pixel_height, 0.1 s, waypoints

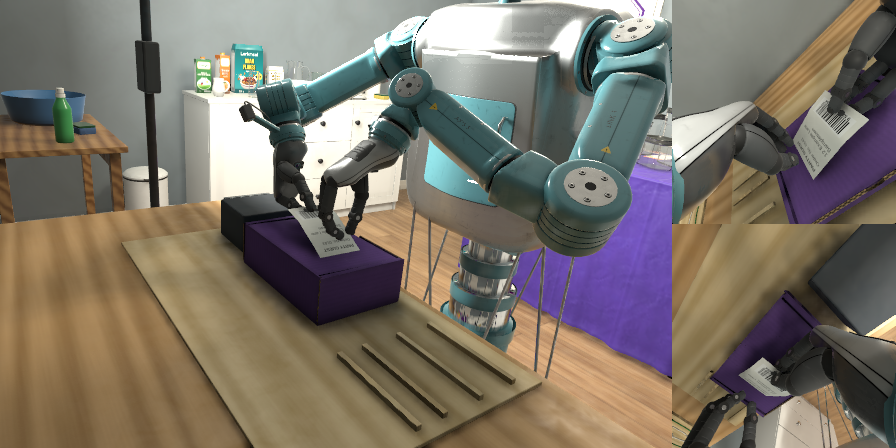R -26 260 785, 53 32 -78, -19 95 25, 0, tips 15 39 124, 23 49 125, 5 49 125. L 30 258 706, 0 100 0, 82 0 58, 12, tips 15 -33 125, 21 -60 125, 4 -60 125. Base. Camera 383, 3 34 94, 100 -8 0

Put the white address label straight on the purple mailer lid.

R308209122500500500500t502516494i497492496m500493496 L336230112501501500501t500500500i500500500m500500500 B500500500
